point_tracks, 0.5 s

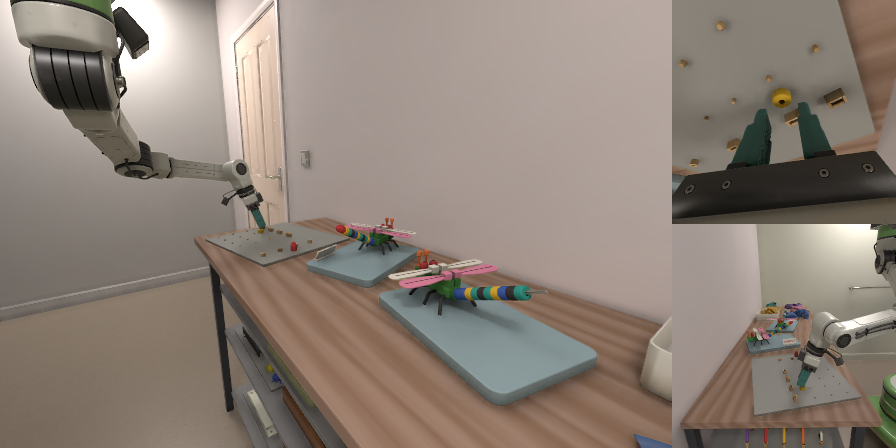R -302 -5 1224, 33 88 34, -37 -21 90, 33. Base. Camera 325, -1 -97 -23
0: (246.9, 194.5, 1.184)
1: (260.8, 223.1, 1.200)
2: (258.8, 220.4, 1.248)
base: (0.000, 0.000, 0.000)

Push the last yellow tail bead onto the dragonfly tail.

0: (247.3, 200.4, 1.188)
1: (261.1, 228.9, 1.205)
2: (259.1, 225.9, 1.253)
